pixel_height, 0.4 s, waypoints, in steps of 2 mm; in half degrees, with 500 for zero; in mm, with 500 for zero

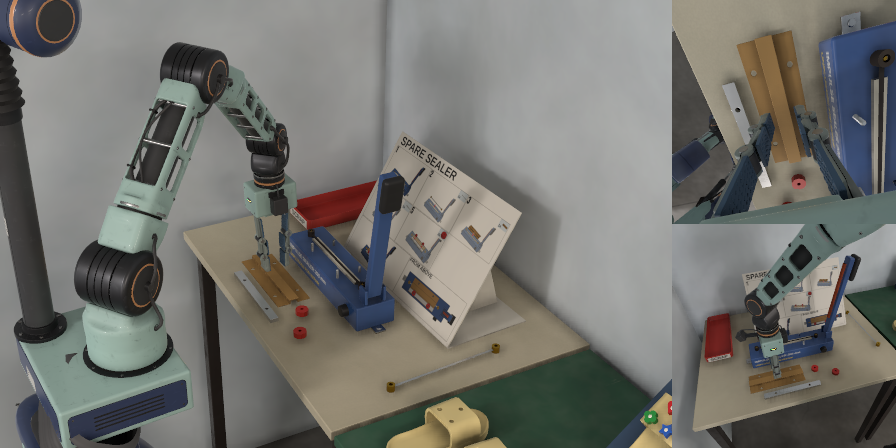R -130 1122 1821, 3 100 -1, 88 -2 48, 31. Camera 1979, 0 50 87, 100 0 0

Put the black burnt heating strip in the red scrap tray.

R288221461478465475500
